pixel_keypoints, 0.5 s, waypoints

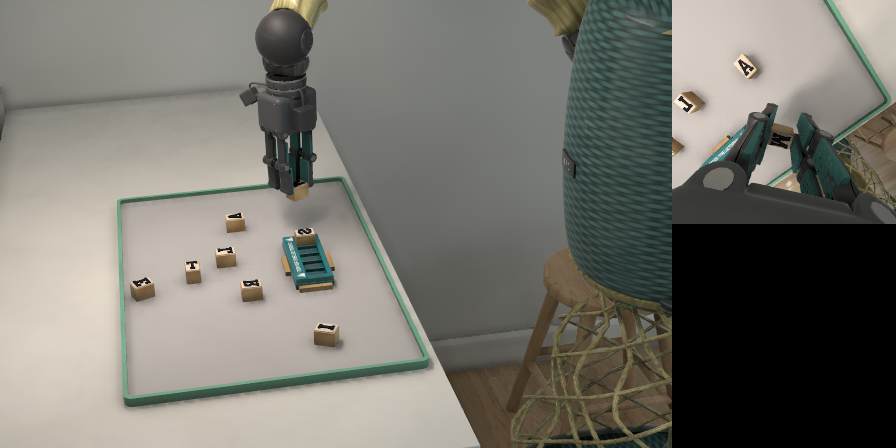R -73 -77 1805, 2 89 45, 74 -32 59, 29. Camera 840, -3 -89 -45

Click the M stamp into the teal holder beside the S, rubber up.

R457340475461454474458438478
